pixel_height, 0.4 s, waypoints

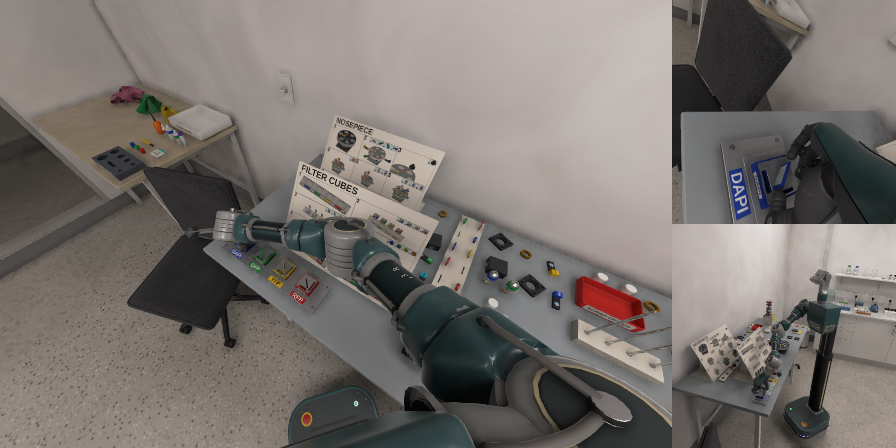R -309 646 449, -4 100 -2, -20 1 98, 25, tips 16 19 106, 16 75 107, 6 43 72, -10 41 62, -22 40 56. Base. Head -14 51. Camera 679, 0 78 63, 100 0 0

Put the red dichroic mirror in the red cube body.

R231208189500510500501t500500500i500500500m500500502r500500504l501499504 B500500500
